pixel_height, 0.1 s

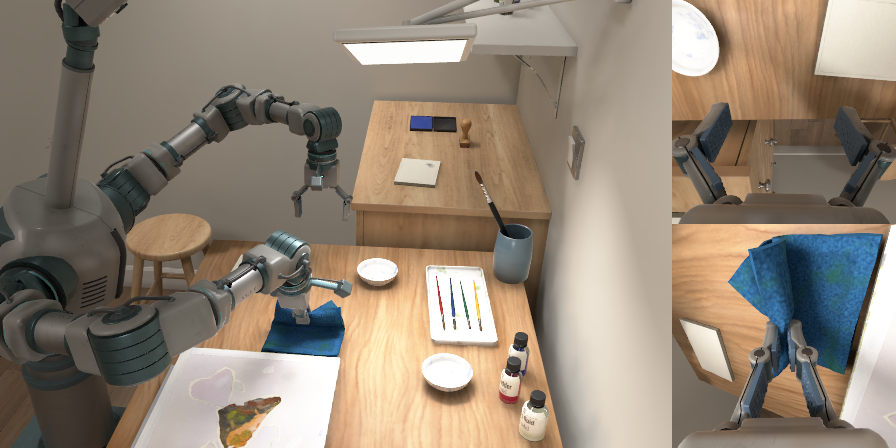R -73 804 1068, 9 90 42, -14 43 -89, 7. L -40 739 1344, -2 100 -7, -99 -1 15, 96. Base. Camera 867, -1 49 87, 100 1 0

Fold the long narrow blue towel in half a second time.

R301319059518500498499 L321216128 B500500500
